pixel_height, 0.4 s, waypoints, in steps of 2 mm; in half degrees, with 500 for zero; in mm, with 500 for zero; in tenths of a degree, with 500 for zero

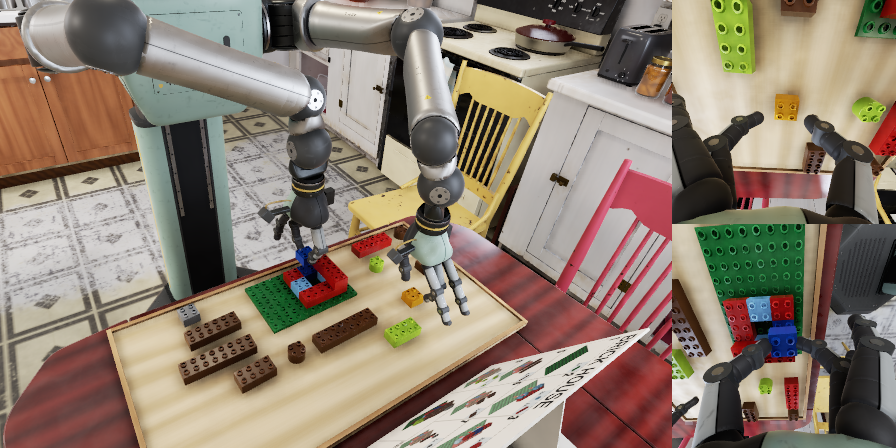R -23 567 666, 0 100 0, -58 0 81, 25, tips 0 -23 144, 23 78 145, 0 20 146, -23 84 143. L 201 595 613, 1 100 1, -54 0 84, 47, tips 0 33 145, 23 -103 129, 0 -31 147, -23 -103 129. Base. Camera 1411, 4 60 80, 100 -7 0

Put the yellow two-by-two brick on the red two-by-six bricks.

R306255415500503500485t500524490i500500500m500465482r500505497 L416284408500500500501t500500500i500500500m500500500r500500501 B500500500
